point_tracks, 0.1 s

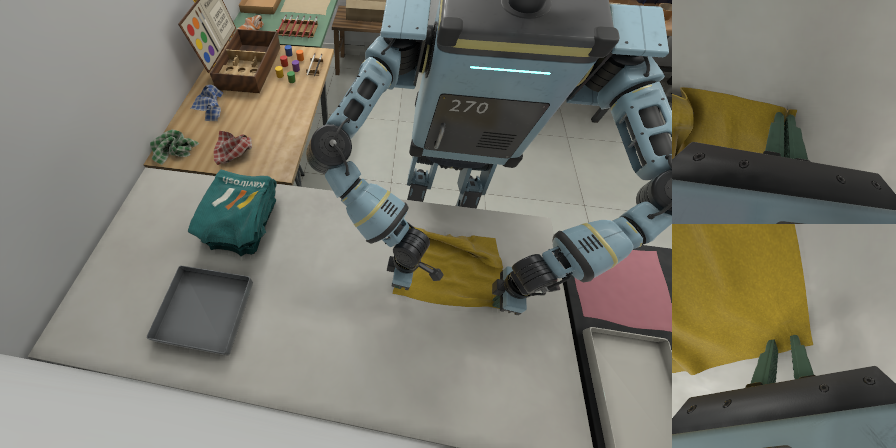R 189 170 973, 2 54 84, -27 81 -52, 19. L 462 223 931, 2 52 85, -26 83 -50, 3. Base. Camera 1741, -3 -52 -86
0: (404.7, 262.1, 0.873)
1: (399.3, 274.1, 0.983)
2: (397.2, 285.9, 0.963)
10: (515.7, 286.2, 0.828)
11: (496.7, 305.0, 0.925)
12: (496.8, 297.3, 0.936)
base: (0.000, 0.000, 0.000)

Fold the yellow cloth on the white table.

0: (404.4, 262.0, 0.877)
1: (399.0, 274.6, 0.987)
2: (397.1, 285.1, 0.969)
10: (515.2, 286.6, 0.832)
11: (496.3, 305.5, 0.928)
12: (496.5, 297.0, 0.941)
